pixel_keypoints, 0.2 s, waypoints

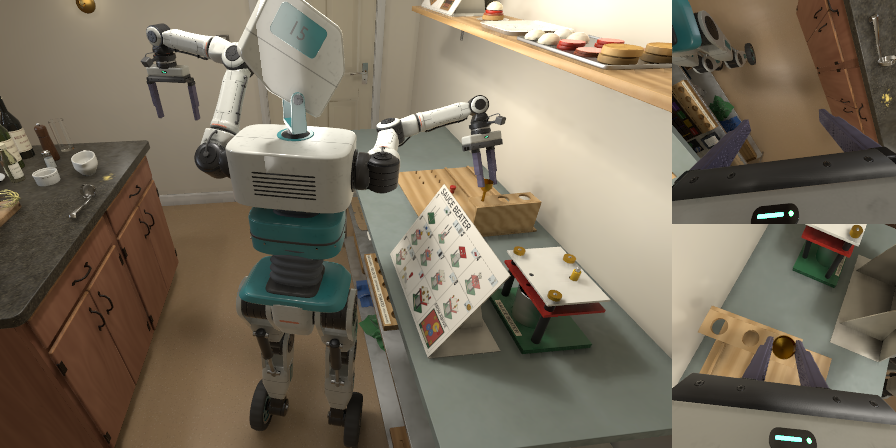R 517 -142 1327, 18 97 13, -93 21 -30, 40. L -558 -386 1376, 1 83 56, -98 -9 15, 128. Base. Camera 835, -1 -83 -56

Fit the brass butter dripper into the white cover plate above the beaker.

R648373476655426473650427481 L335284500 B500500500
